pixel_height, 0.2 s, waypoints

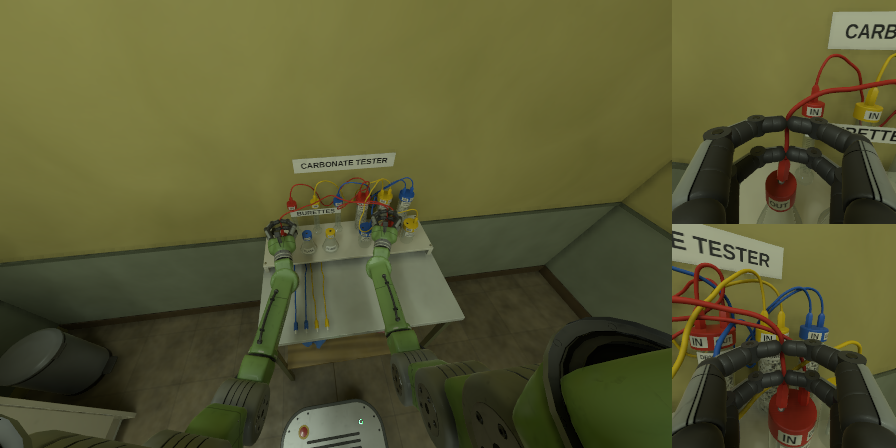R 204 612 640, 25 -7 96, 96 -10 -26, 0, tips 19 -9 132, 18 6 132, -18 7 132, -18 -8 132. L -212 613 586, -23 -1 97, 97 -1 23, 0, tips 18 10 132, 18 -5 132, -18 -5 132, -18 10 132. Base. Camera 831, 0 73 69, 100 0 0

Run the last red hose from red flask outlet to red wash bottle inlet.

R386217194499501501500t500517487i500475480m500475480r500526480 L280228193500500499500t500481486i500526479m500525480r500474480 B500500500
